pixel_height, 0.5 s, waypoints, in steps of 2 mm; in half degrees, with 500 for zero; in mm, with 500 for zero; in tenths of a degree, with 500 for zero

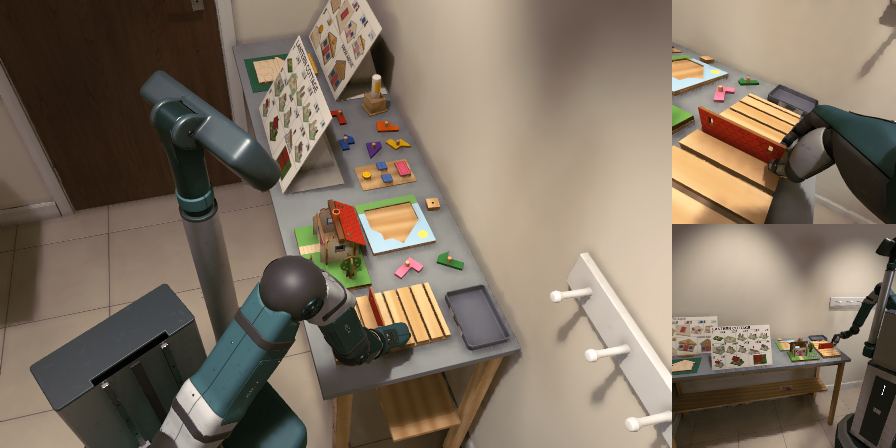R 139 1236 701, -6 91 40, 97 -4 24, 7, tips 15 31 124, 15 62 126, 6 44 74. Base. Camera 2072, 1 76 65, 100 -1 0

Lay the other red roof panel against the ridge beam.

R386337418500500500493t500508500i501490500m500500500 B500500500
